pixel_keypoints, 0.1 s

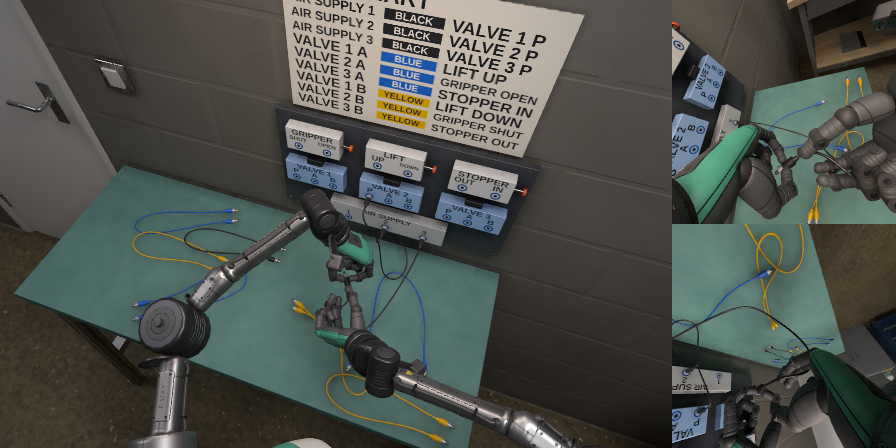R 12 147 951, -8 -78 62, -57 54 61, 29, tips 15 25 125, 23 69 125, 7 69 126, -10 40 66, -21 39 60. L 19 119 1005, -27 67 69, -94 -3 -33, 1, tips 21 -35 106, 20 -57 107, 7 -45 63, -10 -43 56, -22 -42 50. Base. Camera 1104, -1 -59 -80

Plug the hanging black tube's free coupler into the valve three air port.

R506674513511583514496601517t500500500i500500500m500501499r500500500l501500499 L525532494504581501510581499t501492496i501510493m500500500r500501500l501500500 B500500500
